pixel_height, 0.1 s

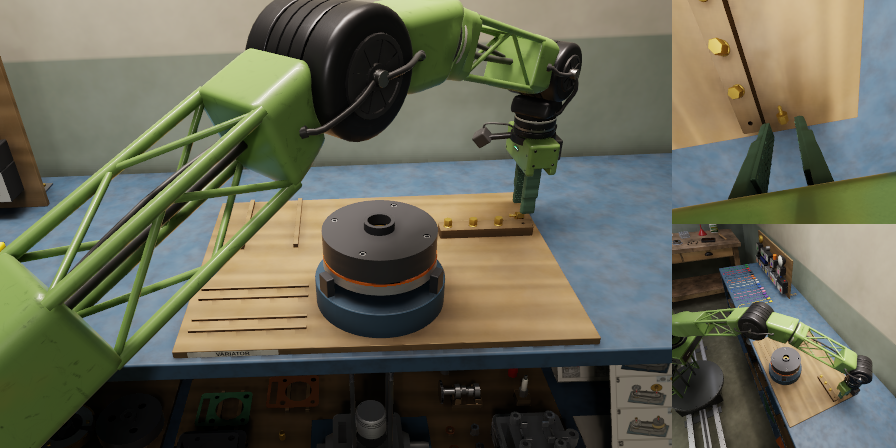R 302 504 877, 0 100 0, -5 0 100, 28. Base. Camera 538, -2 51 86, 100 4 0

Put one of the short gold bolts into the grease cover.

R522207034500500502500 B500500500
